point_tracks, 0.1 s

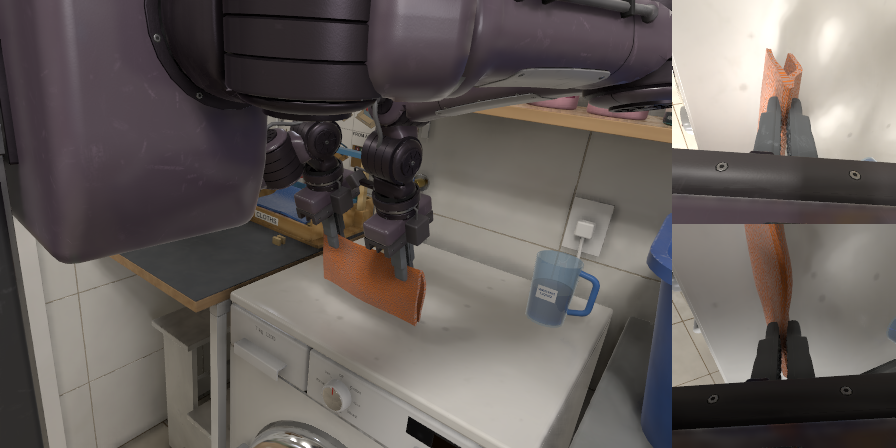R 111 75 765, 16 81 56, 69 -50 53, 5. L 1 27 863, 16 81 57, 68 -50 53, 5. Base. Camera 1321, 8 -93 -35
0: (396.6, 208.0, 0.698)
1: (398.4, 273.4, 0.759)
2: (407.8, 265.0, 0.772)
10: (324.2, 181.7, 0.796)
11: (339.9, 234.5, 0.870)
12: (330.7, 241.5, 0.857)
base: (0.000, 0.000, 0.000)

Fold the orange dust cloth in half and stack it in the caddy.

0: (395.5, 207.7, 0.698)
1: (398.0, 272.7, 0.760)
2: (406.6, 264.8, 0.772)
10: (323.1, 181.5, 0.796)
11: (338.3, 234.8, 0.869)
12: (330.9, 240.5, 0.859)
base: (-0.002, 0.056, 0.014)
